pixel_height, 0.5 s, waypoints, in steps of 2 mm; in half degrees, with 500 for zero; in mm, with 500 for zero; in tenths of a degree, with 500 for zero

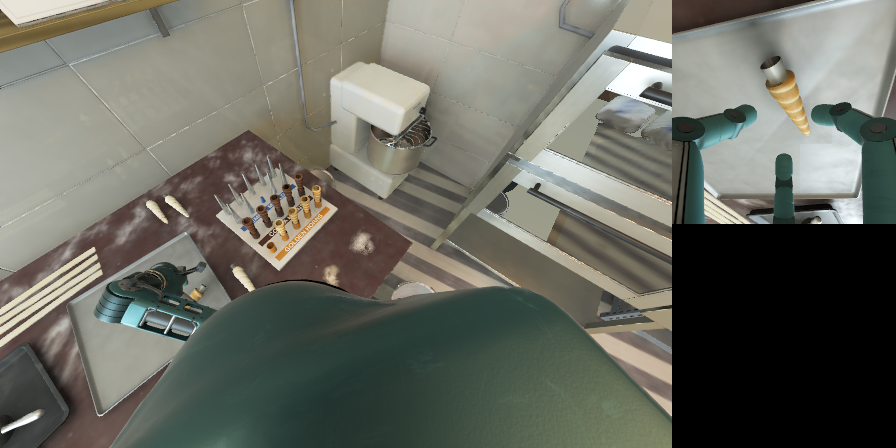R -461 679 151, -20 98 -4, 4 -4 -100, 59, tips 0 -38 152, 33 19 152, -33 19 153. Base. Camera 1534, 0 86 50, 100 0 0

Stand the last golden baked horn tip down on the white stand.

R188295406500500500501t500500500i500501500m500500500 B500500500
